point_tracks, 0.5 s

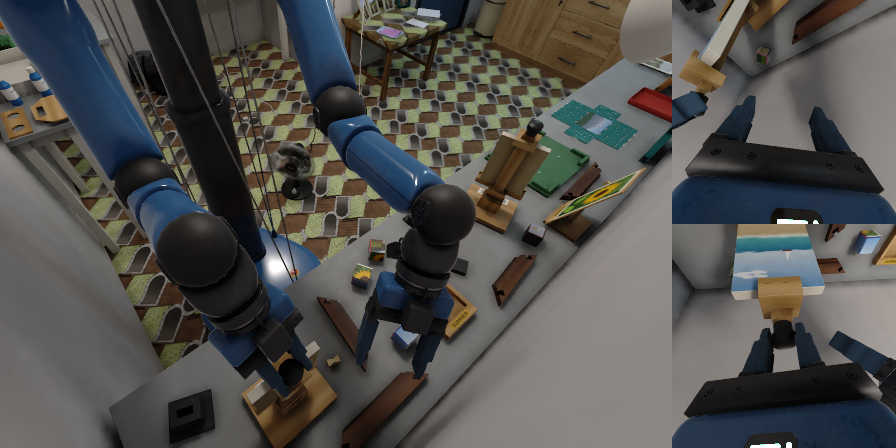R -61 200 454, 35 78 52, 65 -60 47, 32. L 78 193 485, -24 92 31, 97 23 8, 76. Base. Camera 1639, 3 -61 -79
0: (246.7, 314.1, 0.392)
1: (275.3, 387.2, 0.442)
2: (302.9, 356.0, 0.467)
10: (415.5, 285.4, 0.447)
11: (421.0, 363.4, 0.489)
12: (357.1, 350.5, 0.481)
base: (0.000, 0.000, 0.000)

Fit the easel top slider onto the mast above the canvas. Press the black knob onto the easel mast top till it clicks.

0: (247.9, 318.7, 0.405)
1: (283.8, 379.2, 0.463)
2: (294.2, 367.4, 0.473)
10: (415.5, 285.9, 0.447)
11: (420.9, 363.8, 0.489)
12: (357.0, 351.0, 0.481)
